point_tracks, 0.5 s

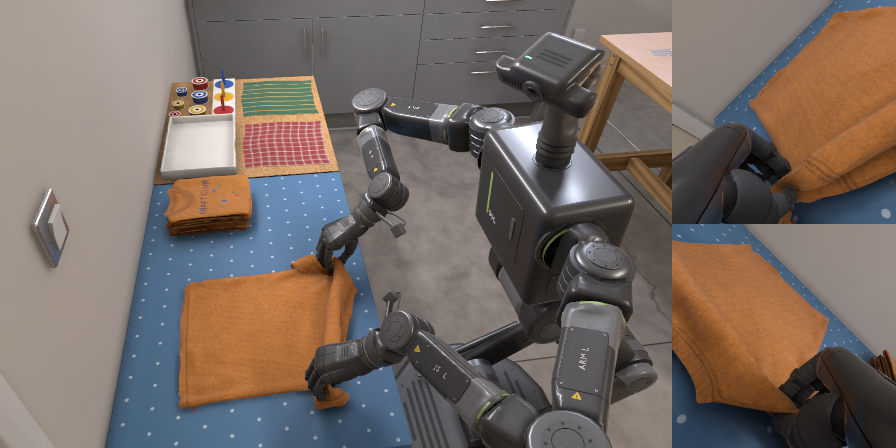R -2 101 1224, -15 78 61, -92 12 -37, 0, tips 13 44 122, 21 56 126, 4 57 125, -12 55 122, -27 55 109. L -14 302 995, -16 74 66, 99 15 7, 1, tips 14 -42 123, 21 -58 125, 4 -59 125, -12 -57 122, -28 -58 109. Base. Camera 1714, 2 -75 -66
0: (342.0, 226.8, 1.151)
1: (338.0, 265.3, 1.228)
2: (330.2, 266.5, 1.220)
3: (0.013, 0.044, 0.122)
4: (0.021, 0.056, 0.126)
5: (0.004, 0.057, 0.125)
6: (-0.012, 0.055, 0.122)
7: (-0.027, 0.055, 0.109)
10: (338.0, 343.7, 0.916)
11: (333.4, 380.9, 0.995)
12: (322.4, 379.5, 0.994)
13: (0.014, -0.042, 0.123)
14: (0.021, -0.058, 0.125)
15: (0.004, -0.059, 0.125)
16: (-0.012, -0.057, 0.122)
17: (-0.028, -0.058, 0.109)
base: (0.000, 0.000, 0.000)

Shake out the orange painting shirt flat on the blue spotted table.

0: (344.6, 225.9, 1.153)
1: (344.8, 263.7, 1.234)
2: (328.6, 266.4, 1.219)
3: (0.015, 0.026, 0.125)
4: (0.021, 0.067, 0.126)
5: (0.004, 0.067, 0.125)
6: (-0.012, 0.067, 0.122)
7: (-0.027, 0.069, 0.110)
10: (342.1, 343.6, 0.917)
11: (343.5, 381.6, 0.997)
12: (319.9, 378.5, 0.994)
13: (0.015, -0.024, 0.124)
14: (0.021, -0.069, 0.125)
15: (0.004, -0.069, 0.125)
16: (-0.012, -0.070, 0.122)
17: (-0.028, -0.072, 0.109)
